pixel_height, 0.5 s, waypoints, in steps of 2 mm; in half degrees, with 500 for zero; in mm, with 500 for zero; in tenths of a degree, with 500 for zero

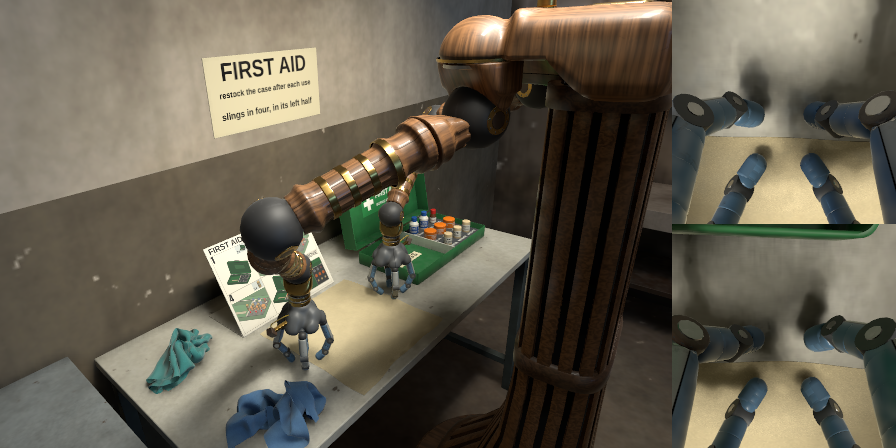R 153 853 1382, 0 100 0, 8 0 -100, 55, tips 0 -37 179, 37 0 179, 0 37 179, -37 0 179. L -130 853 1047, 0 100 0, -100 0 -8, 55, tips 0 37 179, 37 0 179, 0 -38 179, -37 0 179. Base. Camera 1678, -2 40 92, 100 5 0

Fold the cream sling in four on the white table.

R391289411500500500499t500500500i500500500m500500500r500500500 L304355411500500500501t500500500i501500500m500500500r500500500 B500500500
